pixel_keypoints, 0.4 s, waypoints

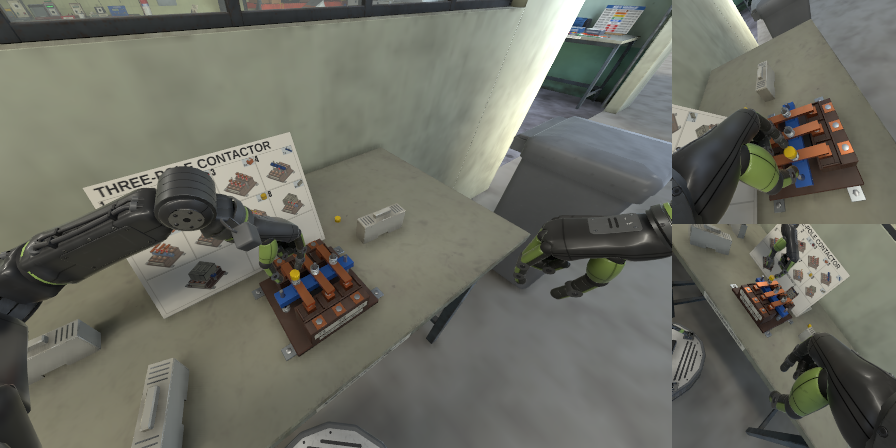R 304 90 372, 0 72 69, -86 -36 37, 18, tips 15 24 124, 15 70 125, 6 44 74, -10 40 66, -21 39 60. L -91 88 478, 8 83 55, -68 45 -58, 17, tips 15 -25 124, 16 -69 125, 7 -44 69, -10 -40 63, -22 -40 56. Base. Camera 535, 0 -72 -69

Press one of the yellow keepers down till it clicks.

R761503502716596504689581499t500500500i500499500m500500500r500500500l500500500 L442495506441582498458565508t500501500i499501500m500500503r500500502l500500502 B500500500
